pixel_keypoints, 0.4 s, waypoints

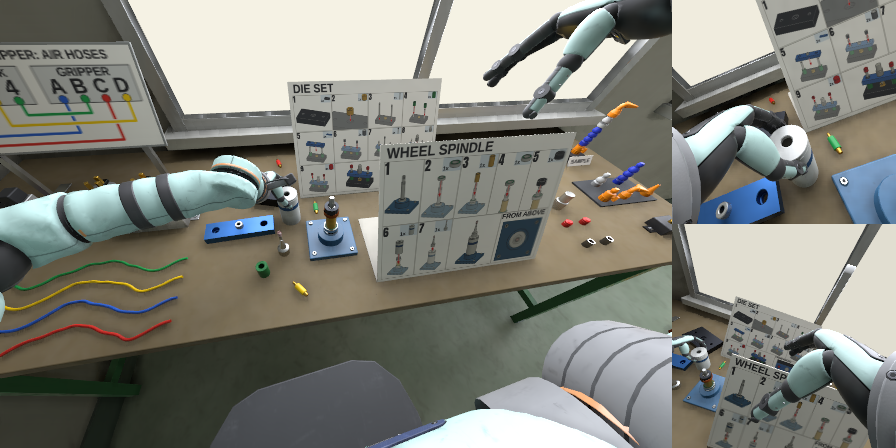R 215 -164 275, -50 54 68, -1 -79 62, 81, tips 13 -10 103, 18 89 104, 3 90 105. L -125 -66 564, 36 45 82, 34 75 -56, 44, tips 14 -11 104, 21 -68 105, 5 -68 105. Base. Head -15 44. Camera 492, 4 -62 -79

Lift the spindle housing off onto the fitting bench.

R815122500t500500500i500500500 L418413498453475494446445502t500506500i500495500m500495500 B500500500 E505500
